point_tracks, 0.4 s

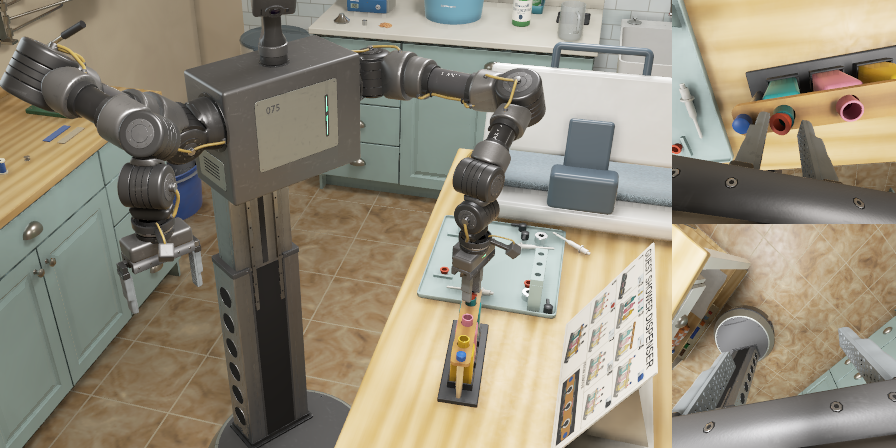R -292 116 1375, 3 85 53, -80 34 -49, 110. L 301 149 1779, 4 84 55, -60 46 -65, 31. Base. Camera 1230, -3 -85 -53
0: (154.4, 231.8, 1.311)
1: (198.2, 276.5, 1.407)
2: (129.5, 305.2, 1.343)
10: (473.4, 246.0, 1.713)
11: (464.7, 296.3, 1.762)
12: (476.0, 284.5, 1.796)
base: (0.000, 0.000, 0.000)

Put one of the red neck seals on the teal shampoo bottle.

0: (154.5, 231.9, 1.311)
1: (198.3, 276.7, 1.407)
2: (129.6, 305.4, 1.343)
10: (473.7, 242.7, 1.708)
11: (468.5, 289.6, 1.767)
12: (472.9, 285.0, 1.780)
